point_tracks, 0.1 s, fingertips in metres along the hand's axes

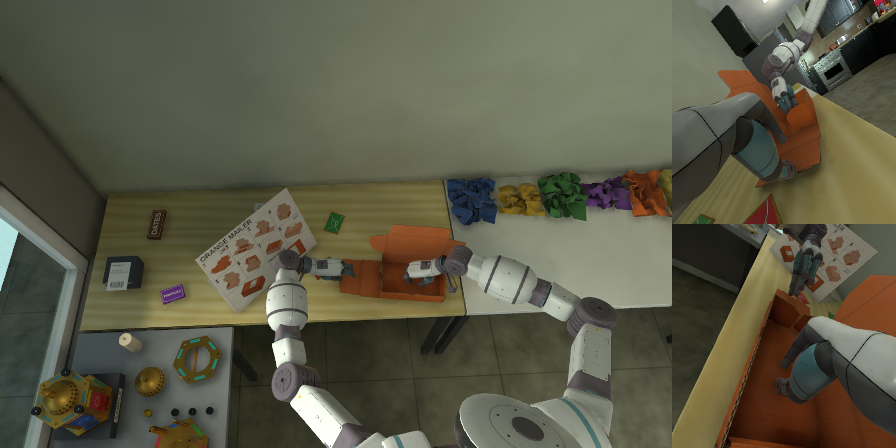R 311 226 1868, 1 48 88, -97 -22 13, 8, tips 22 38 152, 24 78 153, 9 54 89. L 40 202 1853, 54 34 77, -84 31 45, 24, tips 20 -24 155, 23 -83 155, 9 -54 93. Base. Camera 2578, -1 -47 -88
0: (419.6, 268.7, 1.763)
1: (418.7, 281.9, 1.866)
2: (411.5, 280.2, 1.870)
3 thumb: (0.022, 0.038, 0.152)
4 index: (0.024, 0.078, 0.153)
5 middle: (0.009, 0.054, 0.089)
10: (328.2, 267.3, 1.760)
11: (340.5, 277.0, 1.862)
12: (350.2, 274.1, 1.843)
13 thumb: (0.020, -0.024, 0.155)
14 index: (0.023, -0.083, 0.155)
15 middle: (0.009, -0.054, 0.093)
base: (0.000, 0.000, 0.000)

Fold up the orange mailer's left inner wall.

0: (419.4, 270.9, 1.777)
1: (419.4, 284.1, 1.880)
2: (410.8, 282.1, 1.884)
3 thumb: (0.021, 0.035, 0.153)
4 index: (0.023, 0.083, 0.154)
5 middle: (0.009, 0.054, 0.090)
10: (328.9, 266.9, 1.761)
11: (343.1, 276.1, 1.860)
12: (349.3, 274.2, 1.847)
13 thumb: (0.024, -0.038, 0.153)
14 index: (0.022, -0.083, 0.155)
15 middle: (0.009, -0.054, 0.092)
